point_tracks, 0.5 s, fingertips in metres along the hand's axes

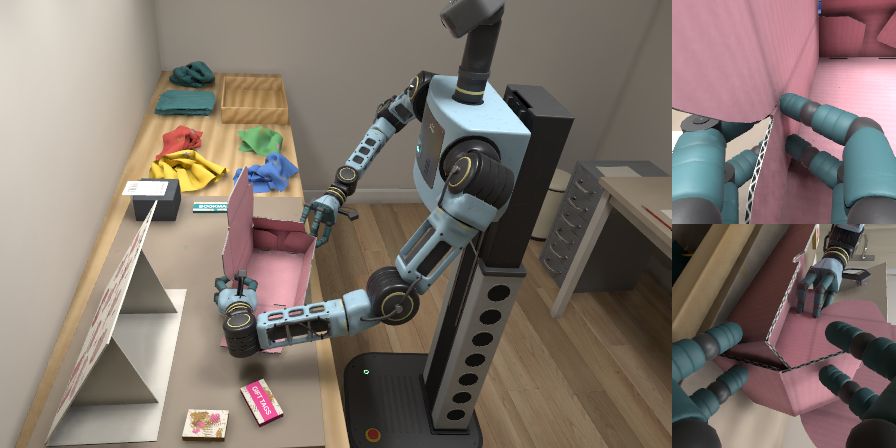R -74 33 1335, -46 70 -54, -7 -64 -77, 54, tips 19 -35 118, 19 35 118, -19 34 117, -19 -36 118. L -238 141 1193, -25 -35 91, 95 7 29, 0, tips 19 3 124, 19 -8 129, -19 -5 127, -19 7 126. Base. Camera 1669, 8 -82 -57
0: (328.4, 204.3, 1.400)
1: (308.5, 243.9, 1.363)
2: (305.3, 226.5, 1.307)
3 thumb: (0.019, -0.035, 0.118)
4 index: (0.019, 0.035, 0.118)
5 middle: (-0.019, 0.034, 0.117)
6 ring: (-0.019, -0.036, 0.118)
10: (237.4, 308.4, 1.084)
11: (238.0, 283.1, 1.196)
12: (229.3, 282.8, 1.190)
13 thumb: (0.019, 0.003, 0.124)
14 index: (0.019, -0.008, 0.129)
15 middle: (-0.019, -0.005, 0.127)
16 ring: (-0.019, 0.007, 0.126)
base: (0.000, 0.000, 0.000)

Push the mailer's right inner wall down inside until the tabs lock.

0: (327.8, 204.1, 1.390)
1: (306.7, 243.6, 1.355)
2: (303.0, 226.1, 1.299)
4 index: (0.019, 0.036, 0.117)
5 middle: (-0.019, 0.037, 0.117)
6 ring: (-0.019, -0.035, 0.117)
10: (237.9, 311.3, 1.090)
11: (238.5, 286.3, 1.202)
12: (229.9, 286.0, 1.196)
13 thumb: (0.018, -0.009, 0.117)
14 index: (0.019, 0.024, 0.104)
15 middle: (-0.019, 0.024, 0.105)
16 ring: (-0.019, -0.023, 0.105)
